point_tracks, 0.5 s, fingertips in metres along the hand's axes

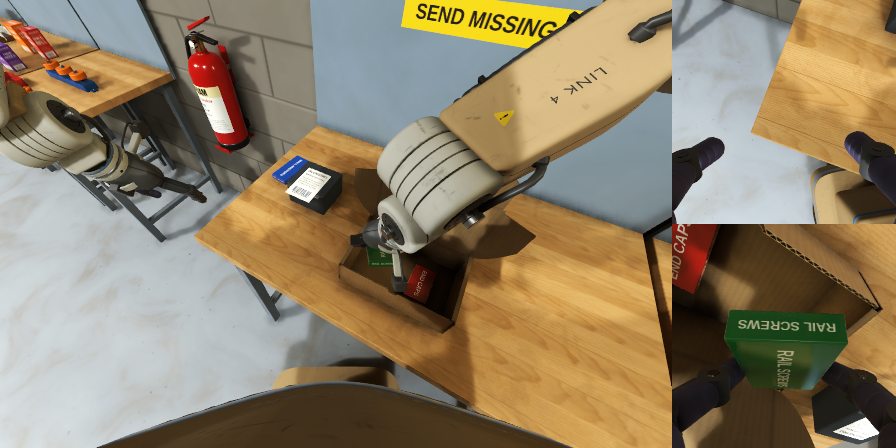R 88 39 504, 0 21 98, -100 0 -1, 49, tips 0 -34 146, 0 32 146. L -331 -59 523, 6 21 98, 99 10 -8, 83, tips 0 50 147, 0 -50 147. Base. Head 0 53. Camera 560, 0 -60 -80
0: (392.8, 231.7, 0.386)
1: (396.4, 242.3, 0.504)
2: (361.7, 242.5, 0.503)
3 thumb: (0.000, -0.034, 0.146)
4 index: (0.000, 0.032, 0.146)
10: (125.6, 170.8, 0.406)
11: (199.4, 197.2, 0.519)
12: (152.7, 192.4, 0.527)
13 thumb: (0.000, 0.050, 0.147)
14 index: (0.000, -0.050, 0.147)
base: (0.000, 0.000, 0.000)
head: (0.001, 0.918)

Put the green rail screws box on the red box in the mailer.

0: (392.8, 231.4, 0.387)
1: (392.7, 242.1, 0.504)
2: (365.4, 242.2, 0.504)
3 thumb: (0.000, -0.023, 0.144)
4 index: (0.000, 0.018, 0.143)
10: (125.6, 170.7, 0.407)
11: (199.3, 197.2, 0.519)
12: (152.6, 192.4, 0.528)
base: (-0.003, 0.026, -0.246)
